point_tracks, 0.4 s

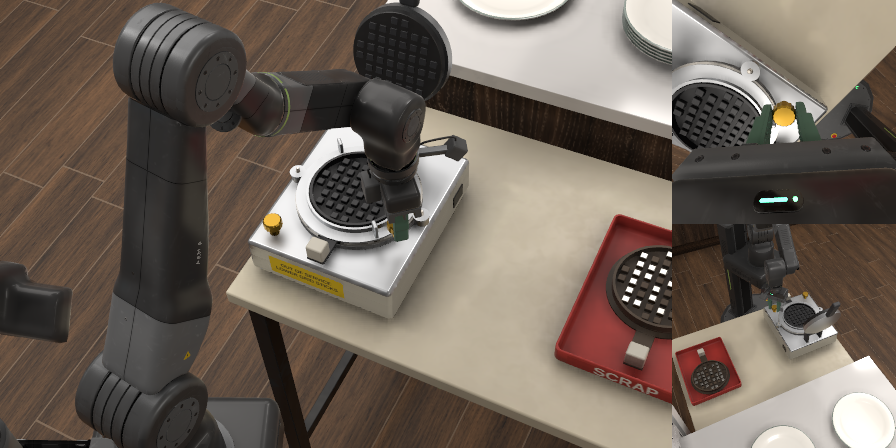R 90 -1 1454, 9 62 78, 21 76 -62, 29. Base. Camera 2047, -9 -62 -78
0: (393.0, 167.9, 1.360)
1: (392.7, 209.6, 1.469)
2: (400.9, 234.9, 1.439)
base: (0.000, 0.000, 0.000)

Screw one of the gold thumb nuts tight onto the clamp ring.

0: (417.0, 143.6, 1.391)
1: (415.0, 194.4, 1.490)
2: (424.0, 201.9, 1.480)
